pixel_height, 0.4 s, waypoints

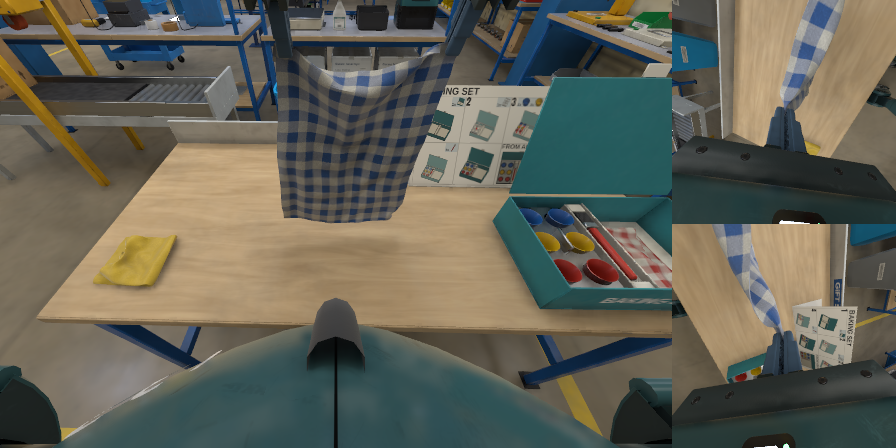R 175 102 445, -2 93 36, -3 -36 93, 3. L -75 101 433, 0 94 35, -2 35 -94, 2. Base. Head 0 49. Camera 551, 0 75 66, 100 0 0

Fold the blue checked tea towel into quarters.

R455036456502500500502 L283037457502500500498 B500500500 E501500
